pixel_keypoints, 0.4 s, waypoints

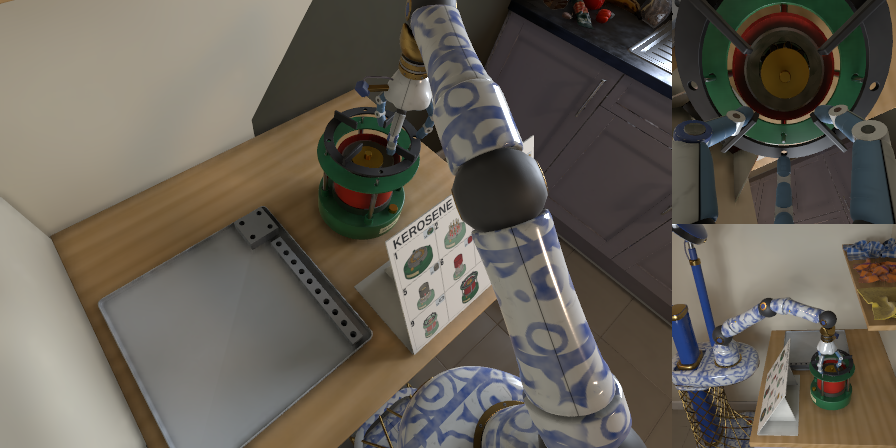R 130 -188 769, -5 54 84, 38 -77 52, 79, tips 0 -47 146, 42 23 147, -41 24 147. Base. Camera 1636, 5 -54 -84

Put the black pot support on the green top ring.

R574294502554387508566348497t500519495i476484493m522486494 B500500500
